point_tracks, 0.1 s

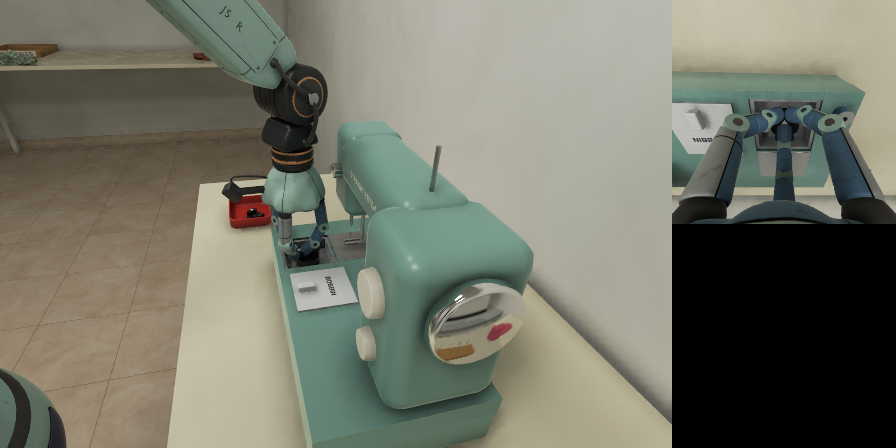R -66 41 629, -3 85 53, 25 -51 82, 6, tips 0 -9 146, 8 5 146, -12 7 146. Base. Camera 447, 2 -85 -52
0: (292.6, 182.0, 0.565)
1: (292.3, 252.3, 0.618)
2: (297.6, 243.5, 0.639)
3: (0.000, -0.009, 0.146)
4: (0.008, 0.005, 0.146)
5: (-0.012, 0.007, 0.146)
base: (0.000, 0.000, 0.000)

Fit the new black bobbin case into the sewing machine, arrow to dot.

0: (292.7, 187.5, 0.570)
1: (293.1, 255.7, 0.625)
2: (297.2, 248.9, 0.641)
3: (-0.001, -0.002, 0.142)
4: (0.000, 0.005, 0.143)
5: (0.004, -0.003, 0.136)
